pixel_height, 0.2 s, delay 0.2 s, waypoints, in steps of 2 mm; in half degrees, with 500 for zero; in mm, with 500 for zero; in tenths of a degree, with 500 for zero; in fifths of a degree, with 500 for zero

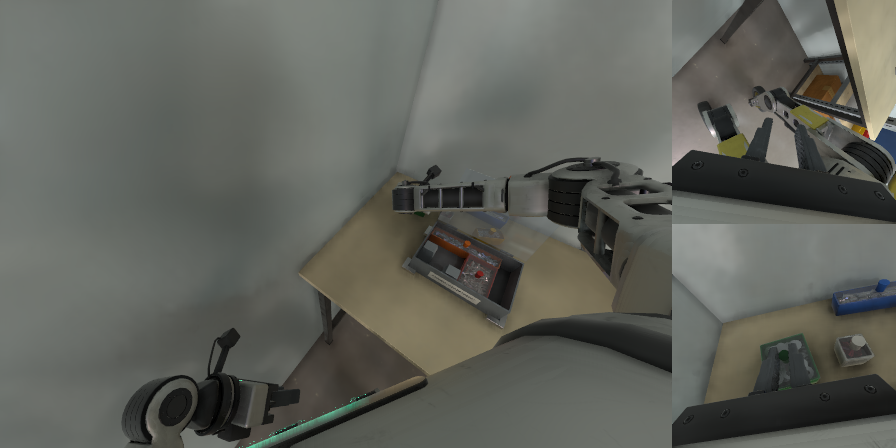R 268 492 520, 49 58 65, 80 0 -61, 14. L -95 524 22, 56 82 9, 83 -55 -12, 32. Base. Head -18 50. Camera 1340, 0 77 64, 100 0 0

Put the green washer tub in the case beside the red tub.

R421192435500500500486 L284394408500499500500 B500500500
